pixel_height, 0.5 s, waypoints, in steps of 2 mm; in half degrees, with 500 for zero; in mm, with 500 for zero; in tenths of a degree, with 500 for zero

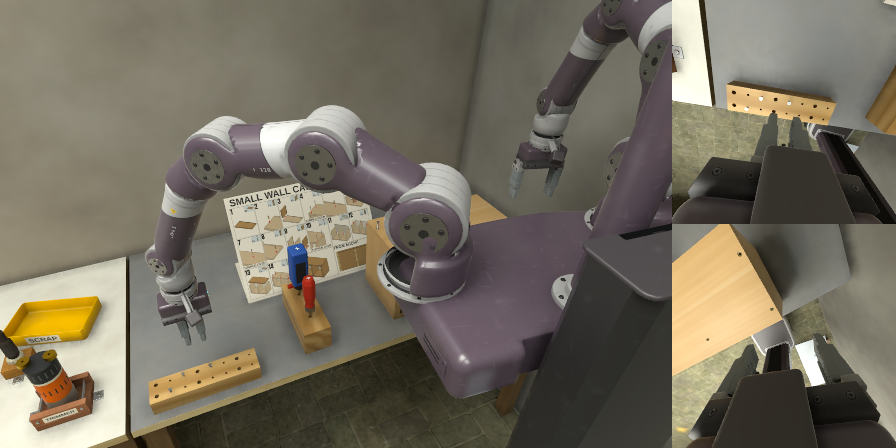R 478 536 905, 0 100 -1, 100 0 7, 80. L -315 709 605, 1 100 0, 93 -1 38, 20. Base. Camera 1659, -1 57 82, 100 2 0

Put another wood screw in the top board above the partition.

R530190561 L162370453499499501500 B500500500
